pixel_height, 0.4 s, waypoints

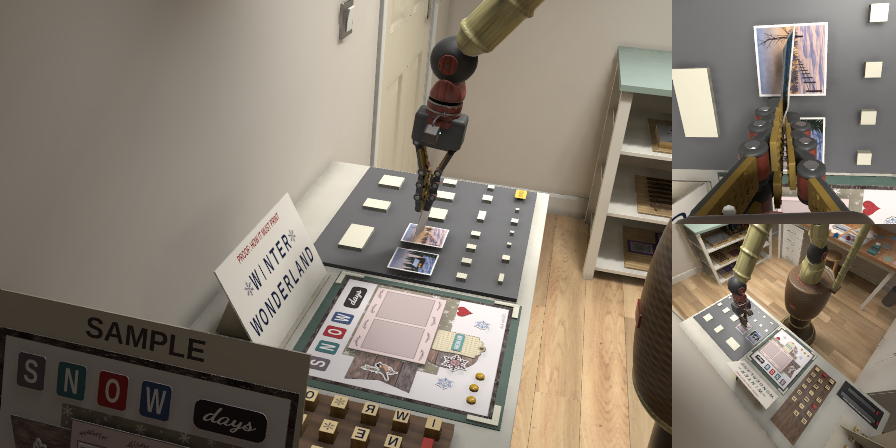R 193 614 1318, -9 100 4, 95 10 -30, 0. Base. Camera 729, 2 45 89, 100 -4 0

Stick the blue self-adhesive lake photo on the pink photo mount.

R395236115503500511499 B500500500
